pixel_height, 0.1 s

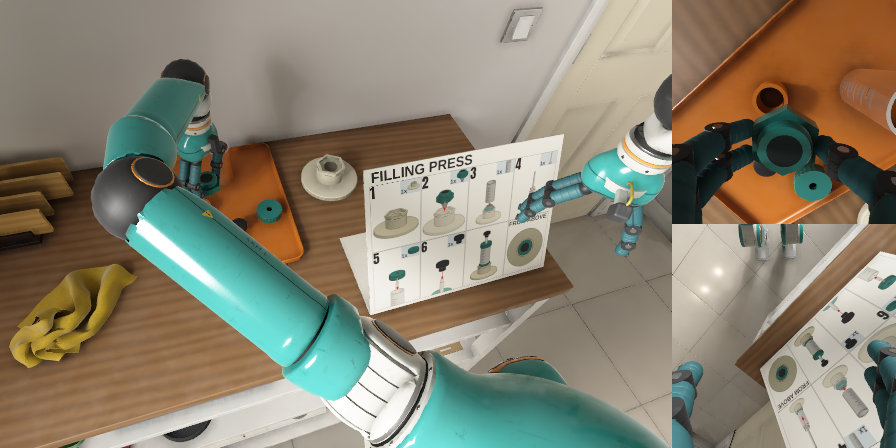R 402 474 366, 0 100 0, -91 0 42, 126, tips 0 -75 146, 12 74 147, -12 74 147. L -206 665 584, 0 100 -1, 38 1 92, 45, tips 0 32 145, 12 -30 147, -12 -30 147. Base. Camera 772, 7 80 59, 100 -9 0

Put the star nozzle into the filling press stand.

R573227298 L229169121500476500485t500483496i500513497m500513497
